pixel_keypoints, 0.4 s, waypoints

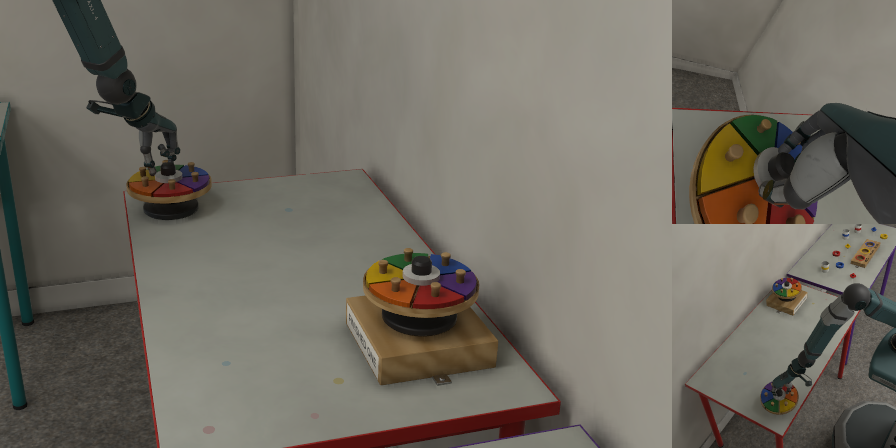R -374 -125 1868, 0 91 42, 56 -34 75, 23, tips 15 21 125, 16 75 126, 6 44 74. Base. Camera 761, 0 -91 -41

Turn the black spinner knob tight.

R332330507330413508342406505t500500500i500497500m500500500 B500500500
